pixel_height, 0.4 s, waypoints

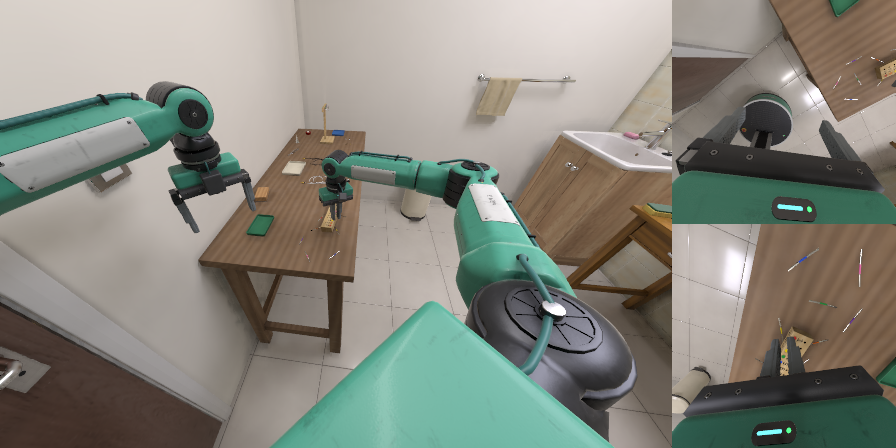R 0 525 652, 0 100 0, -92 0 -39, 11. L -241 303 379, 0 100 0, 79 0 61, 110. Camera 611, 0 66 76, 100 0 0

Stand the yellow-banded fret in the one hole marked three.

R337229011500502500500 L224214308500500500500
